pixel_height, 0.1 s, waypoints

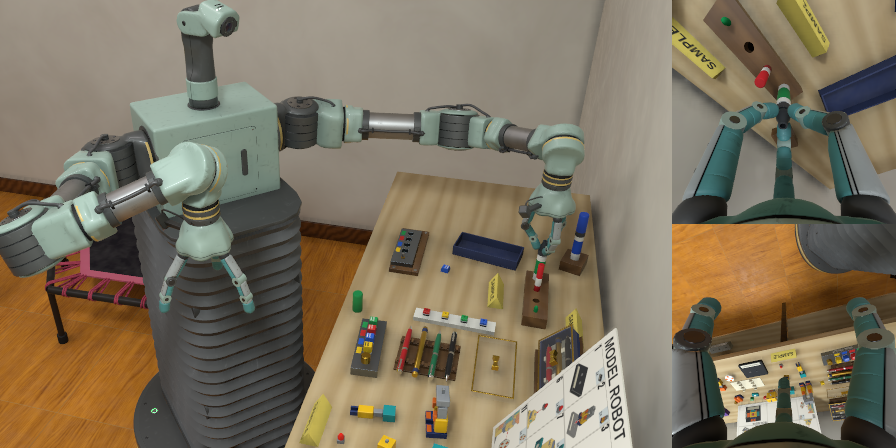R -215 729 956, 0 100 0, 87 0 50, 142, tips 0 -82 147, 71 41 147, -71 41 147. L 459 827 1255, 0 100 0, -91 0 41, 14, tips 0 14 147, 13 -8 148, -14 -8 147. Base. Camera 944, 0 53 85, 100 -1 0

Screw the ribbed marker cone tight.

R209290215500500500500 L542249103500513500486t500491494i486508491m513508491 B501500500
